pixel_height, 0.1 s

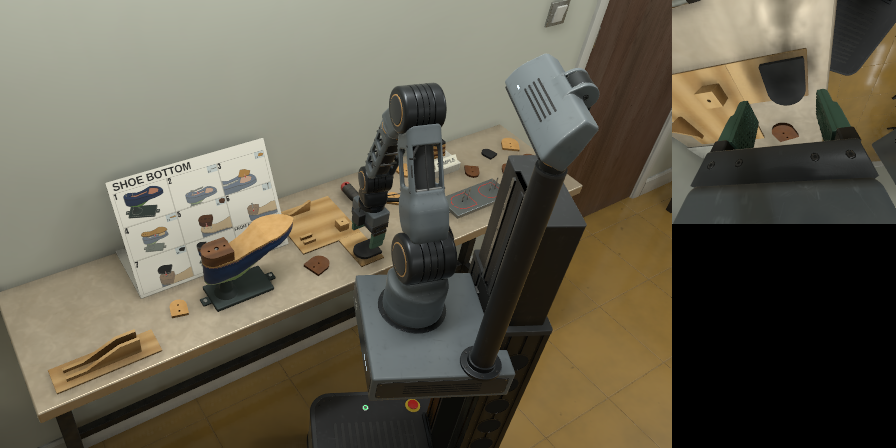R 175 1213 1322, 0 100 1, 54 1 -84, 73. Base. Camera 1293, 5 67 74, 100 -7 0

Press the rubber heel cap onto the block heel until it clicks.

R368239054 B500500500
